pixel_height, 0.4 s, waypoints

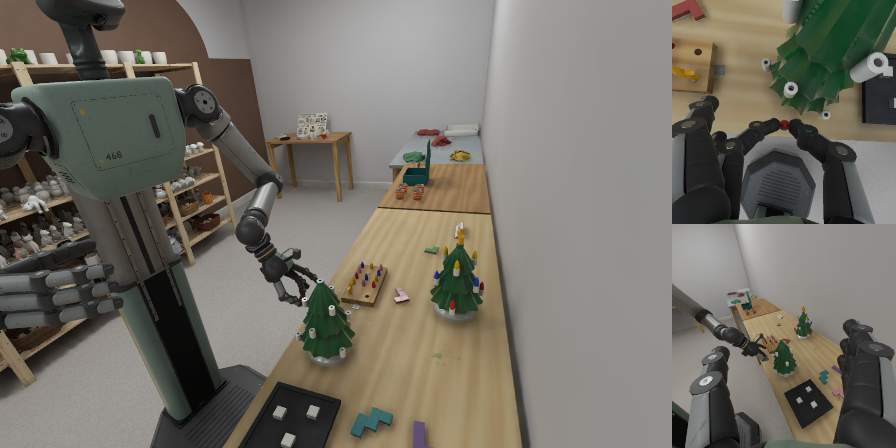R -339 195 351, 72 11 69, 69 3 -73, 126, tips 0 -75 145, 23 74 147, 0 74 147, -23 74 147. L -155 562 726, 48 85 -20, -36 -1 -93, 8, tips 0 14 145, 23 -79 145, 0 -12 146, -23 -78 145. Base. Camera 688, -4 42 91, 100 9 0

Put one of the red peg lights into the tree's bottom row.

R089265492500500500500 L284315117501486500492t500492497i500500500m500512495r500499500 B500500500
